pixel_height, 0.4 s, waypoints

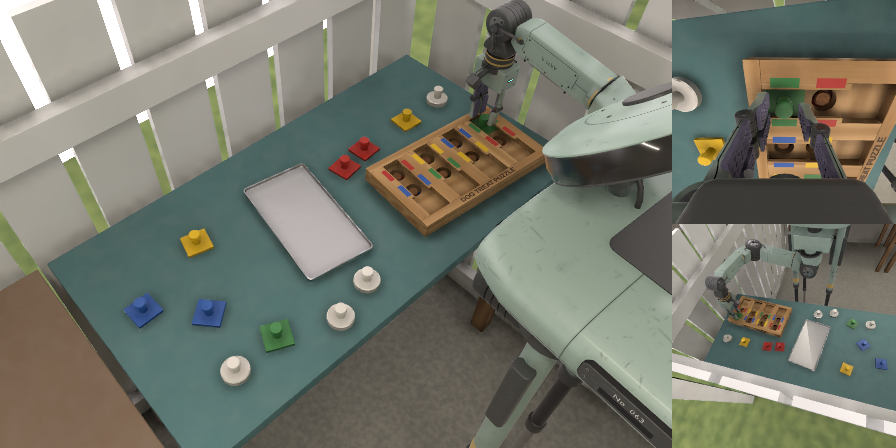R 352 926 1086, 0 100 1, 59 1 -81, 34. Base. Camera 996, 0 78 63, 100 0 0

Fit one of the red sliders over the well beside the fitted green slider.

R466107095500495500502 B500500500
